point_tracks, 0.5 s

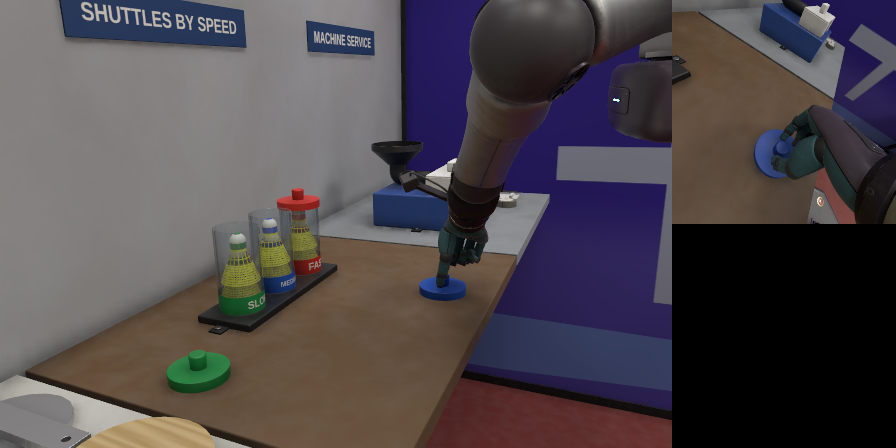R 191 91 973, -19 93 32, 32 -25 91, 15, tips 15 25 124, 15 68 126, 7 43 74, -10 40 66, -22 39 60. Base. Camera 1172, -4 -97 -25
0: (459.5, 211.4, 0.934)
1: (440.4, 277.6, 0.957)
2: (443.2, 271.0, 0.989)
3: (0.015, 0.025, 0.124)
4: (0.015, 0.068, 0.126)
5: (0.007, 0.043, 0.074)
6: (-0.010, 0.040, 0.066)
7: (-0.022, 0.039, 0.060)
base: (0.000, 0.000, 0.000)

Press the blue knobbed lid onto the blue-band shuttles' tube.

0: (459.6, 213.1, 0.935)
1: (441.2, 277.8, 0.964)
2: (442.8, 274.0, 0.983)
3: (0.015, 0.033, 0.123)
4: (0.016, 0.057, 0.124)
5: (0.006, 0.043, 0.074)
6: (-0.010, 0.040, 0.065)
7: (-0.021, 0.039, 0.059)
